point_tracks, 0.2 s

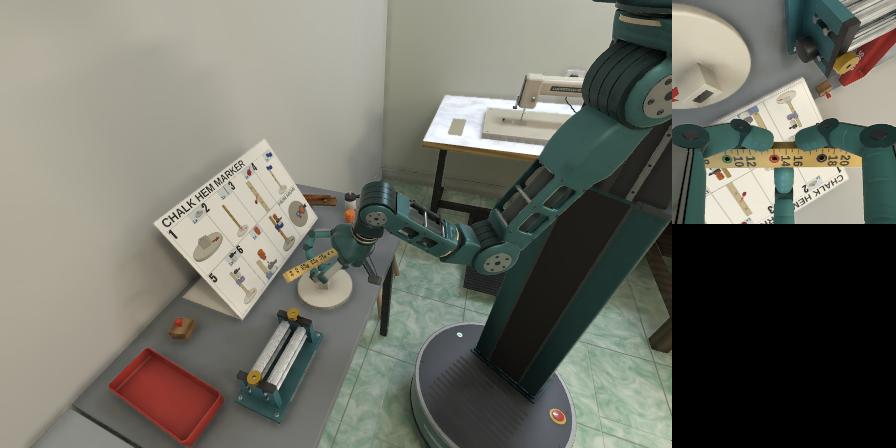R -53 99 745, -75 49 44, -63 -30 -72, 26, tips 0 -20 136, 18 10 136, -21 12 136. Base. Camera 1462, -5 -77 -63
0: (352.2, 241.8, 0.692)
1: (318.4, 268.5, 0.762)
2: (304.7, 264.4, 0.729)
3: (0.000, -0.020, 0.136)
4: (0.018, 0.010, 0.136)
5: (-0.021, 0.012, 0.136)
base: (0.000, 0.000, 0.000)

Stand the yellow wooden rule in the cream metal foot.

0: (353.9, 236.2, 0.692)
1: (315.5, 261.4, 0.753)
2: (306.5, 256.2, 0.733)
3: (0.000, -0.019, 0.135)
4: (0.015, 0.009, 0.135)
5: (-0.017, 0.007, 0.134)
